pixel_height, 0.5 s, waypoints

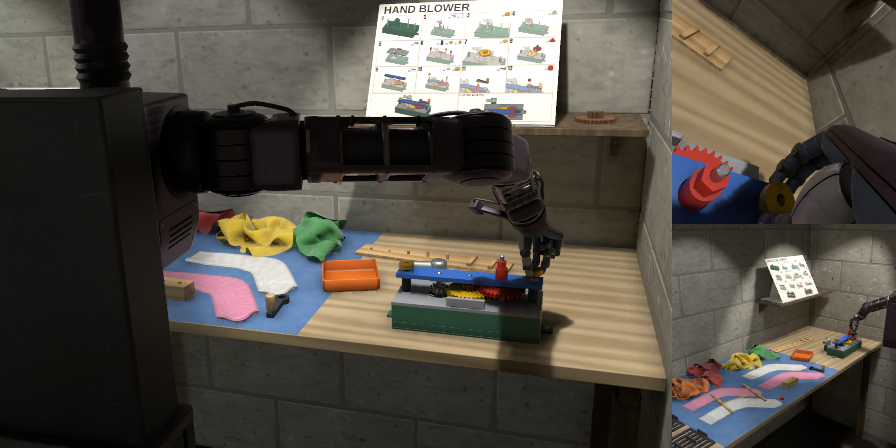R 345 459 1176, 3 100 -2, 68 -1 73, 21, tips 12 22 104, 20 54 105, 5 55 105, -8 35 47, -18 35 42. Base. Camera 579, -1 29 96, 100 4 0

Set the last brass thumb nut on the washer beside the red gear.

R533270117502500502485t502523493i498489496m500488495r499501500l500500500
